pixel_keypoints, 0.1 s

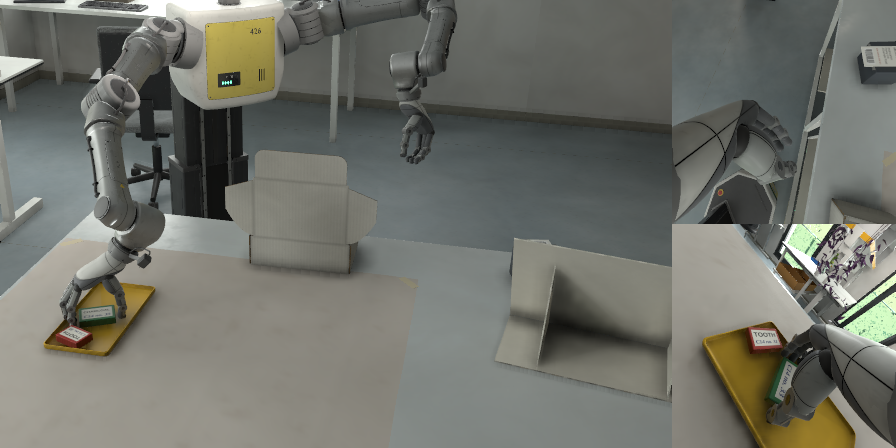R -509 198 1737, -4 90 44, -96 9 -27, 83, tips 11 1 134, 25 101 136, 6 100 136, -11 101 131. L 196 -182 2159, -36 92 -14, -73 -37 -58, 24, tips 15 -30 134, 25 -71 136, 6 -71 135, -11 -71 131. Base. Camera 975, 3 -90 -44

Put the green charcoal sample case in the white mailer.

R257564500285634499239641501t501505500i500496500m500495500r500495500 L588336500568392501577401499t500501500i500499500m500501500r500499500 B500500500
